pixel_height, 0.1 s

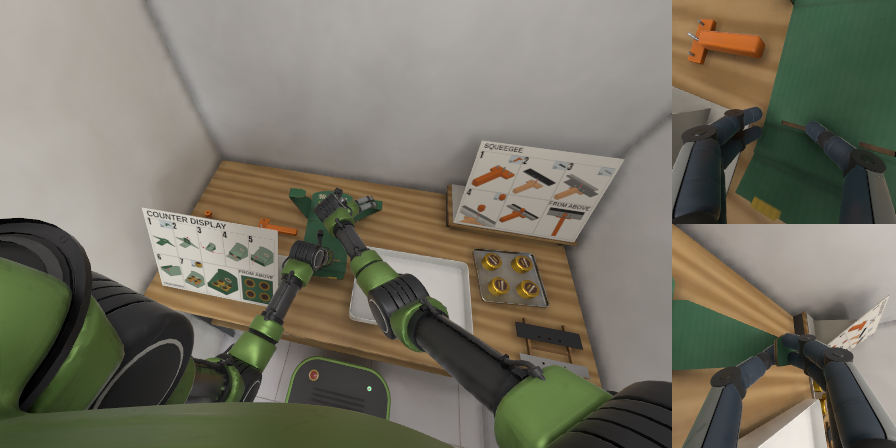R 122 784 572, 76 37 53, 49 -87 -9, 0, tips 0 -8 145, 12 6 146, -12 10 146. L -93 891 424, -35 83 43, 93 36 5, 47, tips 0 33 145, 12 -32 147, -12 -32 147. Base. Head 12 58. Camera 922, 0 85 53, 100 0 0

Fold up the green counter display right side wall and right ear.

R369204136500499501501t500516492i500488495m500484494 L309255026499500501511t500511502i500500500m500500500
